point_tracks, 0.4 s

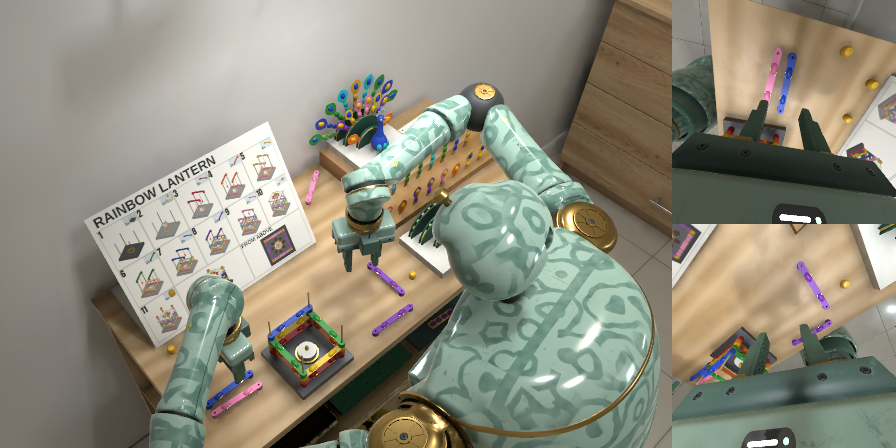R 50 75 1301, -1 66 75, 96 -20 19, 44. L -193 260 1206, 0 66 75, -65 -57 50, 44. Base. Camera 1166, 0 -65 -76
0: (362.9, 221.1, 1.210)
1: (344.9, 264.3, 1.295)
2: (375.6, 257.5, 1.307)
10: (221.4, 329.7, 1.115)
11: (220.1, 353.0, 1.222)
12: (240.0, 376.5, 1.190)
base: (0.000, 0.000, 0.000)

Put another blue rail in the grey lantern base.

0: (382.2, 217.6, 1.248)
1: (366.0, 263.2, 1.327)
2: (391.5, 249.8, 1.350)
10: (221.8, 331.8, 1.120)
11: (220.4, 354.3, 1.226)
12: (240.5, 377.8, 1.195)
